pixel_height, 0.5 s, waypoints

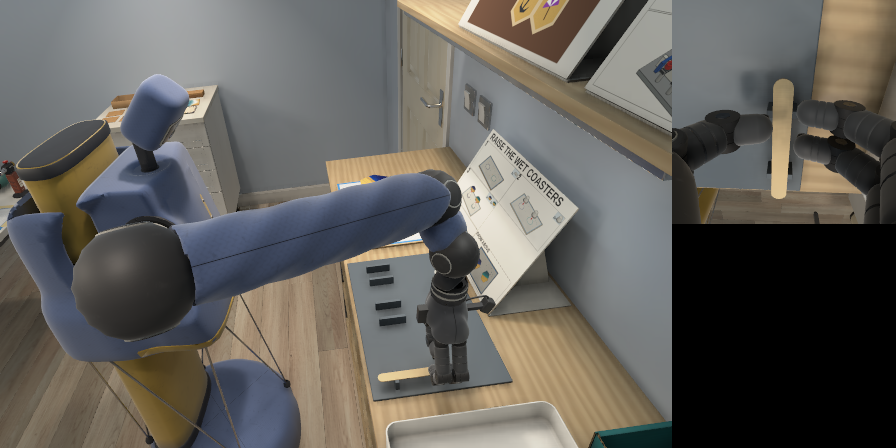R 136 698 553, -5 100 0, 8 0 -100, 17, tips 0 -21 159, 15 19 160, -15 19 160. Base. Camera 746, -5 55 83, 100 8 0

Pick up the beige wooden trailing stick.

R437371026500500500501t500500500i500500500m500500500 B500500500
